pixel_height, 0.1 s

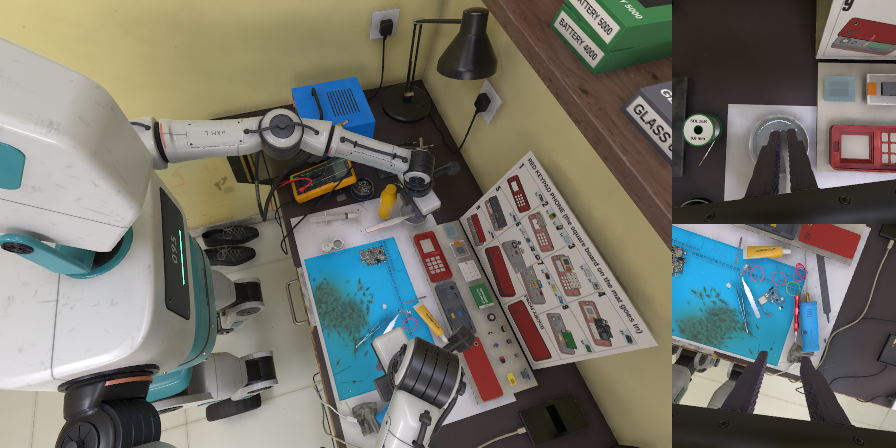R 110 688 29, 0 100 0, 42 0 -91, 45. L 247 872 477, 22 97 10, 43 0 -90, 11. Base. Camera 898, 1 89 45, 100 -2 0

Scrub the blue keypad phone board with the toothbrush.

R390380210 L418209040500500500489 B500500500
